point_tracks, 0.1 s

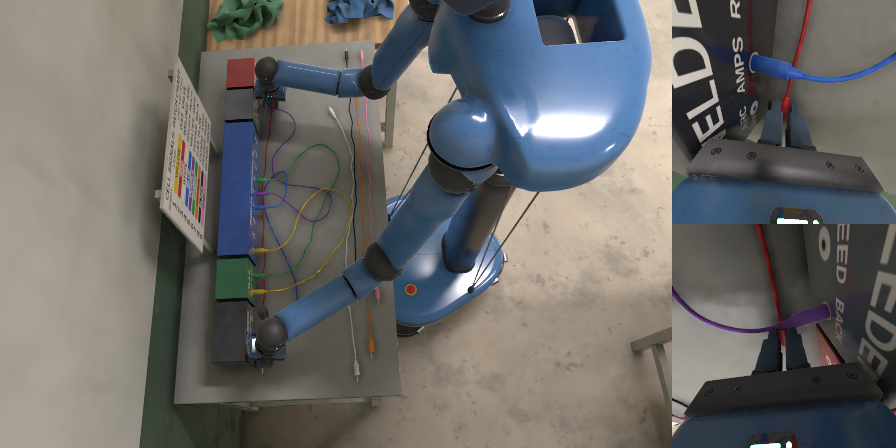R -211 -403 1779, -4 21 98, -100 -8 -3, 12. L -200 370 1459, -22 48 85, 98 7 21, 12. Base. Camera 2343, -6 -38 -92
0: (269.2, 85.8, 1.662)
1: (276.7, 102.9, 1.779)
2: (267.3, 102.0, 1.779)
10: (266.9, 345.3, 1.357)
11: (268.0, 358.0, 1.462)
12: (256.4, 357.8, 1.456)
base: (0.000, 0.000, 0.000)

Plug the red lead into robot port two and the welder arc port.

0: (270.9, 84.9, 1.655)
1: (276.7, 101.9, 1.772)
2: (270.6, 101.3, 1.772)
10: (269.0, 344.4, 1.352)
11: (267.9, 357.2, 1.456)
12: (260.4, 357.1, 1.452)
